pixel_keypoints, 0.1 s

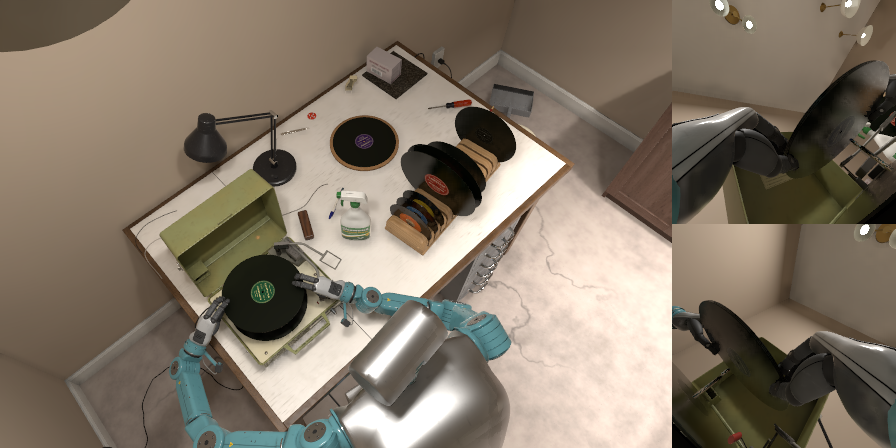R -115 175 1540, -88 -16 45, -37 -38 -85, 2, tips 16 35 124, 22 53 125, 4 52 124. L -332 236 1521, 43 -69 59, -14 59 79, 1, tips 16 -37 125, 21 -54 125, 5 -52 125. Base. Camera 1609, -5 -49 -87

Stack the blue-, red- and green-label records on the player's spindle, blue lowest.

R496598503463586499461584504t497518493i498490496m501498499 L366666503389618499389616504t499478492i499508497m500506497 B500500500
